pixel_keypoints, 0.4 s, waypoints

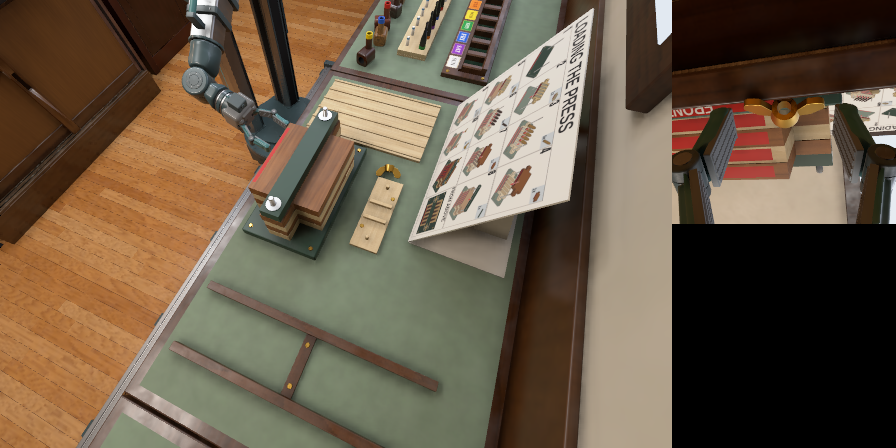R -151 -222 754, 83 56 -4, 55 -80 25, 66. Base. Camera 580, -4 -45 -89

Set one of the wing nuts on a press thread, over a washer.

R405332499434390500454353500 B500500500
